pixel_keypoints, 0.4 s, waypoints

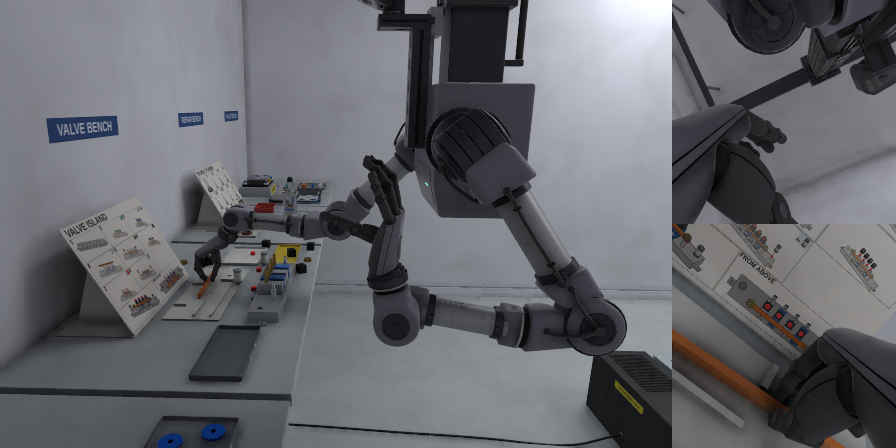R -397 168 1486, -1 97 24, -100 0 -3, 3, tips 15 37 124, 21 55 125, 5 55 125, -11 40 60, -27 37 55. L 20 -53 761, -75 -66 4, -61 72 33, 96, tips 15 12 123, 26 -105 124, 5 -106 125, -16 -106 122, -40 -102 103. Base. Camera 545, 1 -97 -24

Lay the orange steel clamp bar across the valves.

R367512485371568485367568485t503521491i499488495m500491495r500501497l500501498 L568523500t500500500i500500500m500500500 B500500500
